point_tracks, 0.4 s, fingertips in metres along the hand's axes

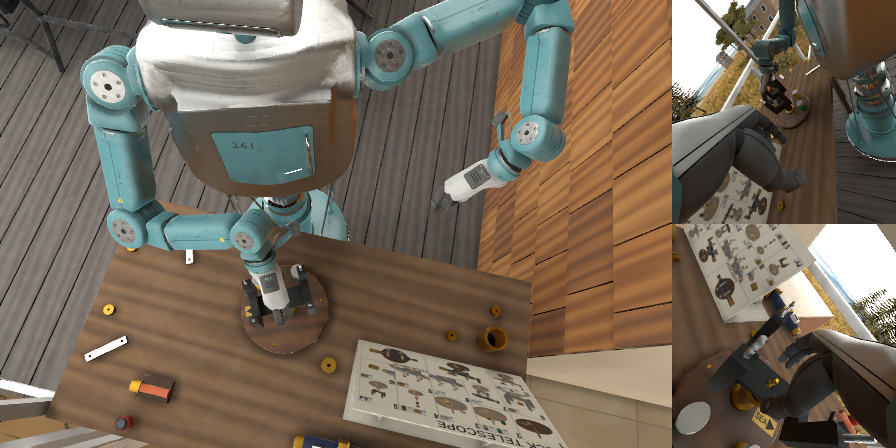R -128 173 965, -4 35 94, 26 91 -33, 60, tips 15 9 124, 24 84 125, 6 84 126. L 245 -49 892, -2 34 94, 90 -41 17, 33, tips 15 -14 124, 15 -80 125, 6 -44 74. Base. Camera 1122, 2 -34 -94
0: (274.2, 287.1, 0.853)
1: (275.6, 281.3, 0.978)
2: (283.3, 314.9, 0.952)
3 thumb: (0.015, 0.009, 0.124)
4 index: (0.024, 0.084, 0.125)
5 middle: (0.006, 0.084, 0.126)
10: (467.7, 174.4, 0.779)
11: (460.4, 194.9, 0.896)
12: (439.2, 204.9, 0.887)
13 thumb: (0.015, -0.014, 0.124)
14 index: (0.015, -0.080, 0.125)
15 middle: (0.006, -0.044, 0.074)
base: (0.000, 0.000, 0.000)

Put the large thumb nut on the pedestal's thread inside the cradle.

0: (274.1, 286.6, 0.846)
1: (275.5, 280.7, 0.972)
2: (283.3, 314.7, 0.945)
3 thumb: (0.015, 0.008, 0.124)
4 index: (0.023, 0.084, 0.125)
5 middle: (0.006, 0.085, 0.126)
14 index: (0.016, -0.080, 0.125)
